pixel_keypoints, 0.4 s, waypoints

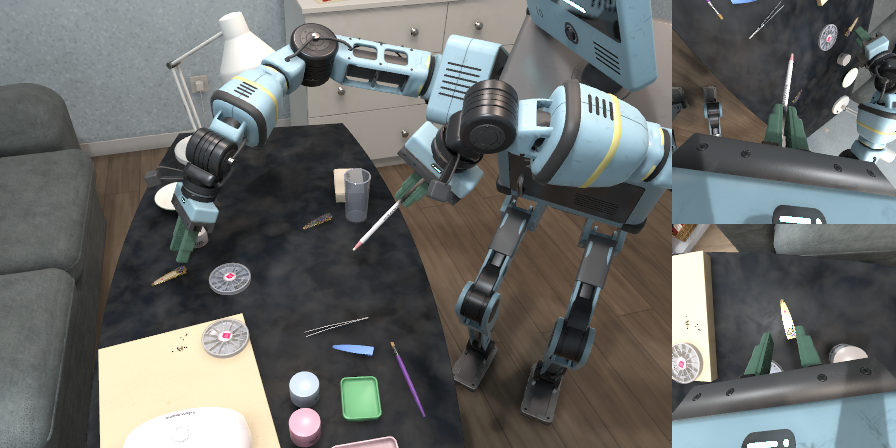R -299 50 1056, -37 86 35, -49 -50 71, 32. L 111 -45 866, -40 44 81, -73 -69 1, 6. Camera 776, 0 -77 -64

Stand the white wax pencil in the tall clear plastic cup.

R371401434365504436370486449 L611420492558450497561468494
